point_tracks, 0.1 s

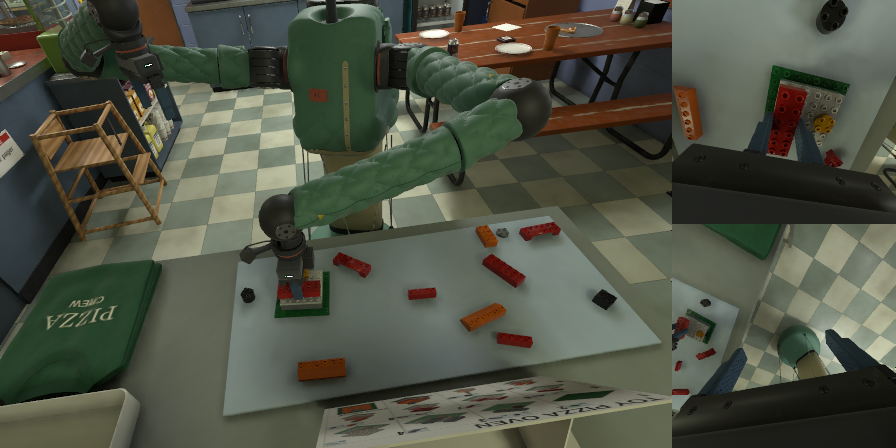R -423 -274 853, 8 74 66, -73 -41 55, 110. L -84 143 813, 8 74 67, -1 -67 75, 30. Base. Camera 715, -8 -74 -66
0: (133.0, 53.3, 0.773)
1: (169.1, 113.6, 0.817)
2: (143.9, 100.9, 0.888)
10: (289.2, 249.4, 0.733)
11: (298.5, 277.7, 0.832)
12: (296.9, 295.5, 0.794)
base: (0.000, 0.000, 0.000)

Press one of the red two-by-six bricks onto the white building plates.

0: (132.9, 53.4, 0.773)
1: (169.1, 113.7, 0.817)
2: (143.9, 100.9, 0.889)
10: (289.4, 250.4, 0.735)
11: (298.2, 283.8, 0.822)
12: (297.6, 290.8, 0.807)
